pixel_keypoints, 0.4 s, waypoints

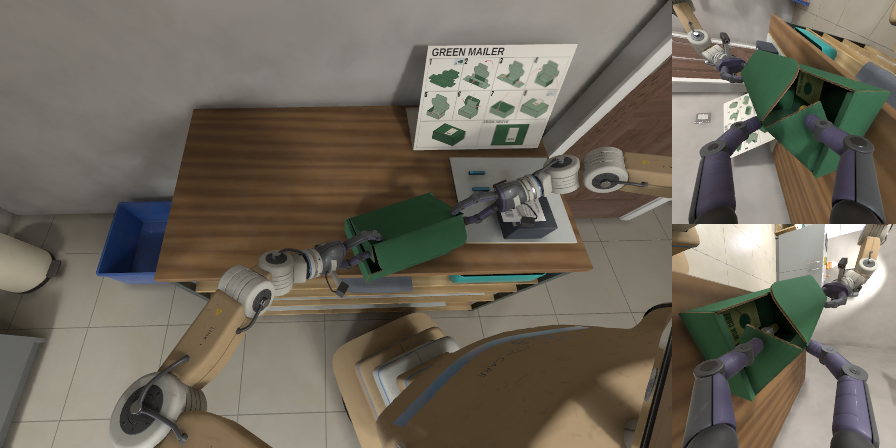R 298 -18 734, -88 39 26, -42 -41 -81, 49, tips 0 -33 146, 0 33 147. L 81 53 700, 83 -17 53, -31 66 69, 48, tips 0 32 146, 0 -33 147. Base. Camera 810, 0 -42 -91

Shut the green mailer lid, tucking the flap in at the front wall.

R673465521624501515624488521t500500500i500499500 L486563518525555512535535516t500500500i500502500 B500500500
